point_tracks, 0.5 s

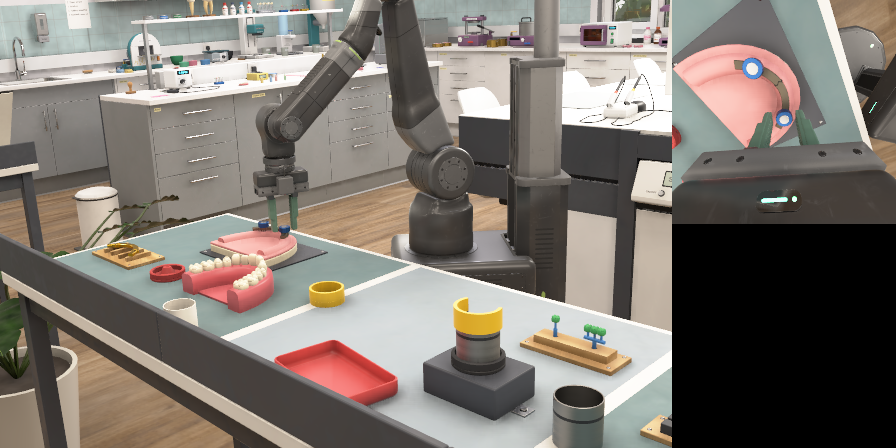R -113 2 1690, 5 96 27, 95 -13 29, 33. Base. Camera 515, -5 -96 -27
0: (279.1, 169.7, 1.658)
1: (271.4, 225.5, 1.682)
2: (294.8, 222.2, 1.697)
base: (0.000, 0.000, 0.000)

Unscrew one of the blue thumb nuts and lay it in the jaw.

0: (278.9, 169.5, 1.657)
1: (278.4, 223.9, 1.689)
2: (287.6, 223.4, 1.689)
